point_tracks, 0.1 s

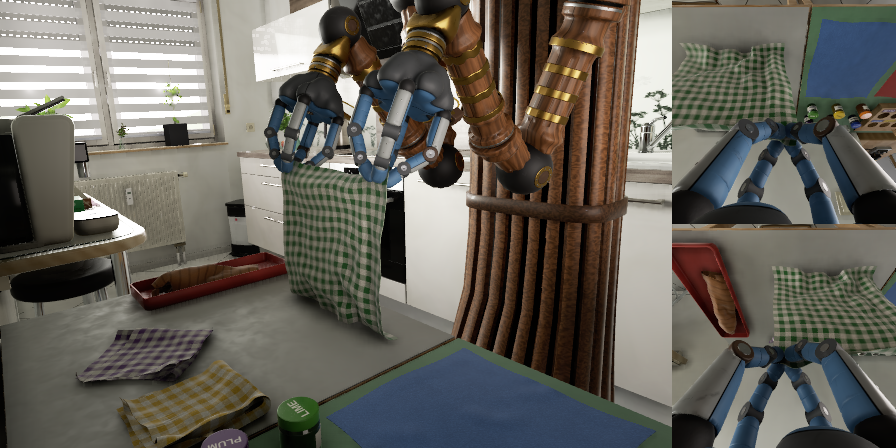R -87 -106 848, -34 94 -9, -10 -13 -99, 6, tips 0 -14 176, 16 -1 174, 0 11 175, -10 1 175. L 62 -70 651, -34 94 -8, 94 32 -13, 6, tips 0 14 176, 10 2 175, -2 -12 176, -11 0 175. Base. Camera 1100, -5 -97 -22
0: (310.0, 106.4, 0.859)
1: (289.3, 167.4, 0.861)
2: (286.5, 163.8, 0.835)
3: (0.000, -0.014, 0.176)
4: (0.016, -0.001, 0.174)
5: (0.000, 0.011, 0.175)
6: (-0.010, 0.001, 0.175)
10: (405.9, 96.2, 0.661)
11: (387.2, 176.3, 0.650)
12: (370.1, 170.7, 0.653)
13: (0.000, 0.014, 0.176)
14: (0.010, 0.002, 0.175)
15: (-0.002, -0.012, 0.176)
16: (-0.011, 0.000, 0.175)
base: (0.000, 0.000, 0.000)

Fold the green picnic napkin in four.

0: (303.1, 112.4, 0.852)
1: (283.5, 174.1, 0.853)
2: (281.1, 171.7, 0.833)
3: (0.000, -0.008, 0.173)
4: (0.009, 0.000, 0.171)
5: (0.000, 0.002, 0.169)
6: (0.000, 0.000, 0.169)
10: (398.0, 103.9, 0.654)
11: (378.1, 184.8, 0.644)
12: (364.6, 180.6, 0.647)
13: (0.000, 0.007, 0.173)
14: (0.000, 0.000, 0.169)
15: (0.000, 0.000, 0.169)
16: (0.000, 0.000, 0.169)
